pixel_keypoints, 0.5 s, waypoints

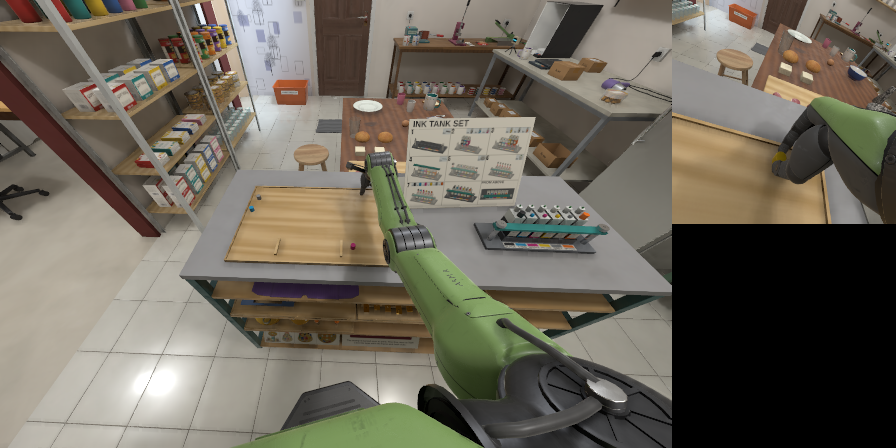R 102 -131 859, -17 62 77, 25 -73 64, 3, tips 15 33 124, 16 59 125, 6 43 72, -10 40 63. Base. Camera 584, 0 -66 -75

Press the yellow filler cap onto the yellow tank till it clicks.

R536398471526440478526437470t501505499i501495499m500500495r500501496 B500500500
